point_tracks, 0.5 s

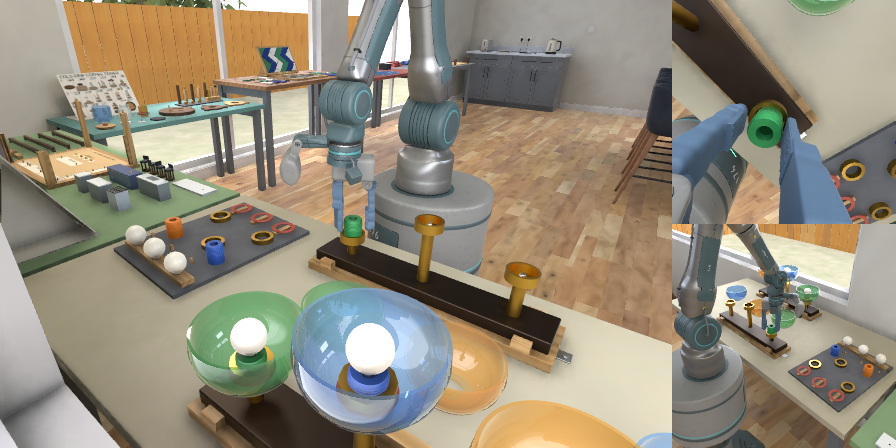R 15 -1 842, -2 90 44, -100 -5 6, 46. Base. Camera 484, 1 -90 -44
0: (343.3, 168.0, 0.789)
1: (357.6, 223.2, 0.840)
2: (326.3, 221.8, 0.844)
base: (0.000, 0.000, 0.000)

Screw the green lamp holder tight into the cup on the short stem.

0: (348.5, 171.3, 0.773)
1: (355.0, 221.2, 0.850)
2: (337.7, 232.6, 0.800)
